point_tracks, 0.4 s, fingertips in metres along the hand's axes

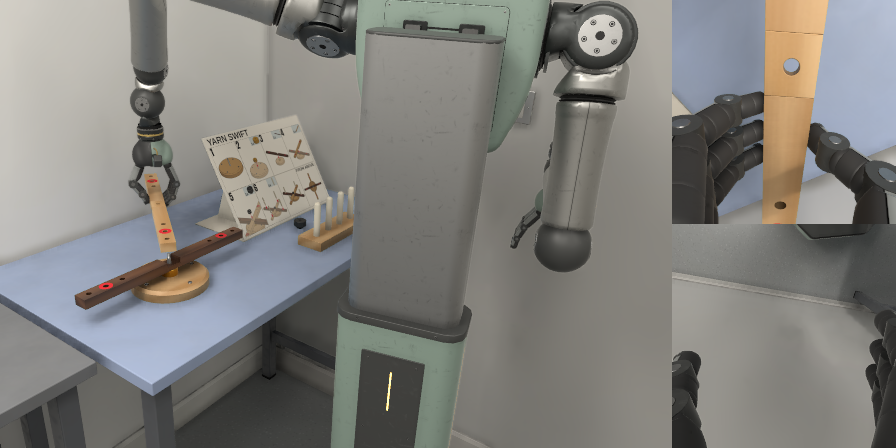R 512 50 1409, -5 92 40, -94 -18 30, 126, tips 0 -75 145, 23 74 147, 0 74 147, -23 74 147. L -440 -66 1422, -3 92 39, -94 11 -33, 25, tips 0 23 144, 23 -20 146, 0 -20 146, -23 -19 146. Base. Camera 1477, 5 -92 -39
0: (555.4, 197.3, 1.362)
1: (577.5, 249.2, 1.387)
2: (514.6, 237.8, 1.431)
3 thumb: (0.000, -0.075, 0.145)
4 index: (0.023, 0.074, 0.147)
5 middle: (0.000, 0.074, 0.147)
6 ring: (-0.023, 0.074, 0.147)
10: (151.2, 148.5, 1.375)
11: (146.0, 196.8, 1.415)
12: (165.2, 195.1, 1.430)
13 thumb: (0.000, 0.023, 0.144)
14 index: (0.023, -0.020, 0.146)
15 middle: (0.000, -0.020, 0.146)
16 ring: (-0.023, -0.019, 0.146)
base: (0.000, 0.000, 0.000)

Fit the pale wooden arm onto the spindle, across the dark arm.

0: (555.4, 197.3, 1.362)
1: (577.4, 249.3, 1.387)
2: (514.5, 237.8, 1.431)
10: (146.2, 160.1, 1.293)
11: (145.1, 211.6, 1.330)
12: (158.2, 208.9, 1.348)
13 thumb: (0.000, -0.008, 0.128)
14 index: (0.023, -0.002, 0.139)
15 middle: (0.000, -0.001, 0.139)
16 ring: (-0.023, -0.002, 0.139)
